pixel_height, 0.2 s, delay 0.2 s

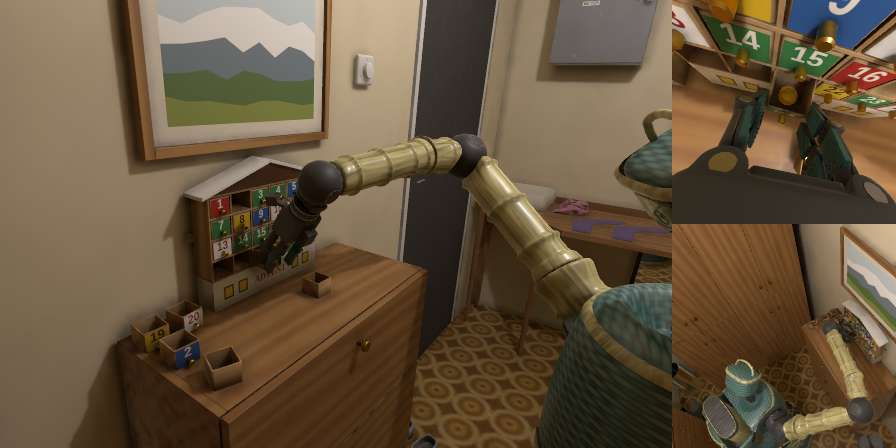R -122 366 851, -42 83 35, 63 0 77, 49. Camera 468, 1 32 95, 100 -3 0

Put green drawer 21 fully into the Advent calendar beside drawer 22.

R274253105496494495488
